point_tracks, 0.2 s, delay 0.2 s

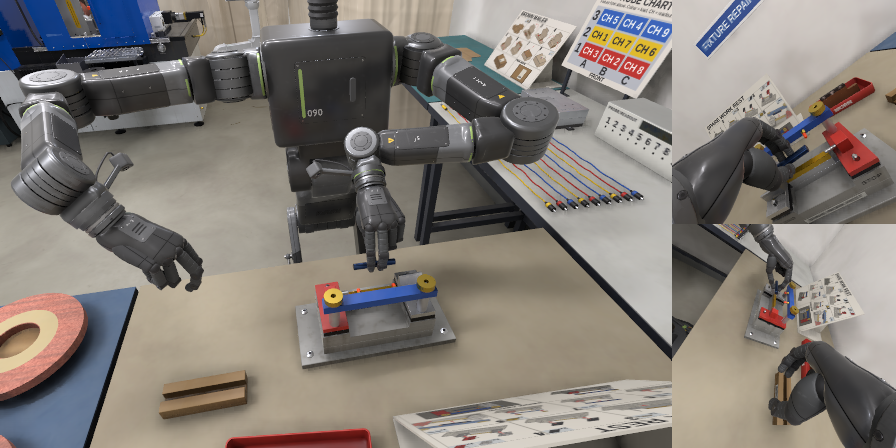R -267 93 614, 3 77 63, 98 9 -16, 40, tips 15 19 124, 23 74 125, 7 74 125, -10 40 66, -21 39 60. L 71 71 683, 9 95 29, -15 -28 95, 7, tips 15 -35 124, 24 -58 125, 6 -57 125, -10 -42 56, -22 -42 51. Base. Camera 638, -3 -77 -63
0: (150.1, 222.8, 0.539)
1: (158.9, 276.4, 0.619)
2: (191.7, 280.3, 0.610)
3: (0.015, 0.019, 0.124)
4: (0.023, 0.074, 0.125)
5: (0.007, 0.074, 0.125)
6: (-0.010, 0.040, 0.066)
7: (-0.021, 0.039, 0.060)
10: (369.5, 198.3, 0.647)
11: (371.5, 258.4, 0.695)
12: (375.1, 263.8, 0.670)
13: (0.015, -0.035, 0.124)
14: (0.024, -0.058, 0.125)
15: (0.006, -0.057, 0.125)
16: (-0.010, -0.042, 0.056)
17: (-0.022, -0.042, 0.051)
base: (0.000, 0.000, 0.000)

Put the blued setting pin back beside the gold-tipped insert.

0: (150.9, 222.4, 0.538)
1: (159.6, 276.0, 0.619)
2: (192.5, 280.0, 0.610)
3: (0.016, 0.019, 0.124)
10: (363.9, 207.7, 0.662)
11: (367.5, 267.3, 0.704)
12: (370.0, 271.2, 0.685)
13: (0.016, -0.047, 0.120)
14: (0.023, -0.052, 0.123)
15: (0.006, -0.051, 0.123)
16: (-0.011, -0.042, 0.057)
17: (-0.021, -0.041, 0.052)
